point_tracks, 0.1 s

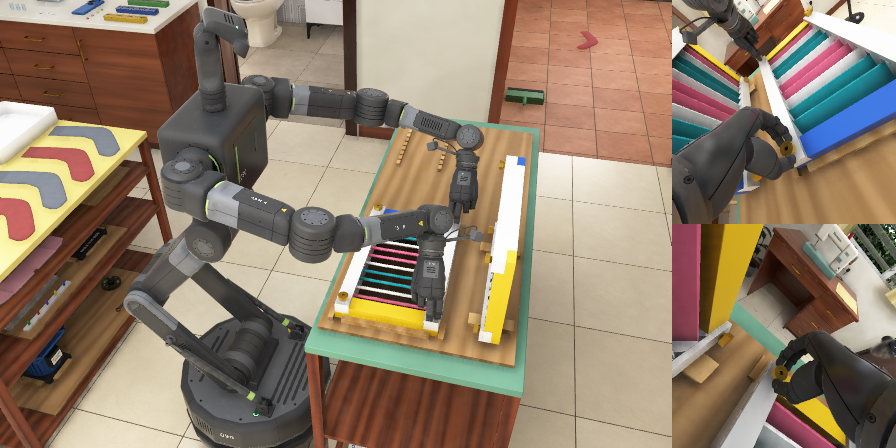R 233 206 1473, 3 78 63, -15 63 -77, 19, tips 15 30 124, 23 63 125, 6 63 125, -10 43 56, -22 42 51. L 339 -25 1756, 4 78 63, 25 -61 75, 18, tips 16 -30 124, 24 -63 125, 7 -63 125, -10 -43 56, -22 -42 51. Base. Camera 1171, -3 -78 -63
0: (435.7, 272.7, 1.397)
1: (432.5, 303.3, 1.487)
2: (432.1, 315.1, 1.458)
3: (0.015, 0.030, 0.124)
4: (0.023, 0.063, 0.125)
5: (0.006, 0.063, 0.125)
6: (-0.010, 0.043, 0.056)
7: (-0.022, 0.042, 0.051)
10: (457.7, 179.6, 1.681)
11: (454.7, 210.3, 1.770)
12: (453.4, 218.3, 1.742)
13: (0.016, -0.030, 0.124)
14: (0.024, -0.063, 0.125)
15: (0.007, -0.063, 0.125)
16: (-0.010, -0.043, 0.056)
17: (-0.022, -0.042, 0.051)
base: (0.000, 0.000, 0.000)

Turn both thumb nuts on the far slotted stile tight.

0: (435.9, 272.7, 1.396)
1: (432.2, 305.5, 1.481)
2: (432.5, 313.0, 1.462)
3: (0.016, 0.035, 0.123)
4: (0.023, 0.061, 0.124)
5: (0.006, 0.060, 0.125)
6: (-0.010, 0.044, 0.055)
10: (457.6, 179.4, 1.679)
11: (454.1, 211.6, 1.763)
12: (453.6, 216.6, 1.745)
13: (0.015, -0.038, 0.122)
14: (0.023, -0.060, 0.124)
15: (0.006, -0.060, 0.124)
